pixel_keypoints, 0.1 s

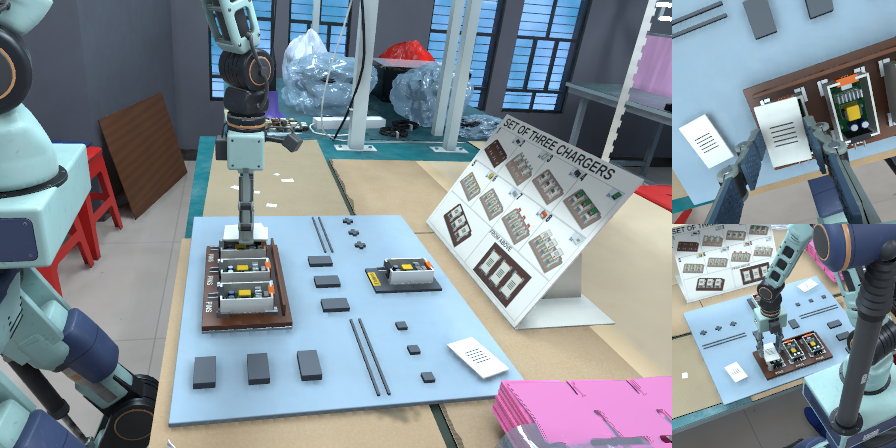R -164 3 948, -7 90 42, 13 43 -89, 49. Base. Camera 489, 8 -91 -41

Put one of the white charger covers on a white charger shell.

R408412493407495489408517496 B500500500
